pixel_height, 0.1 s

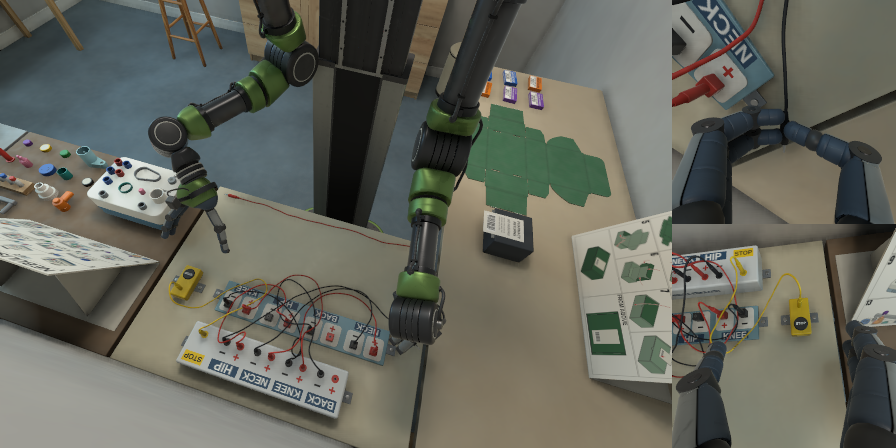R -294 668 355, -15 80 -57, -96 2 28, 126, tips 0 -75 145, 12 74 147, -12 74 147. L 222 775 154, -3 99 -12, 83 9 55, 0, tips 0 9 126, 12 -8 130, -12 -8 130. Base. Camera 810, 5 85 52, 100 -6 0

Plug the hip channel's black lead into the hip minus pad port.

R195238142t500500500i500500499m500500500 L404336053479499507500t500486490i500515490m500516490 B500500500
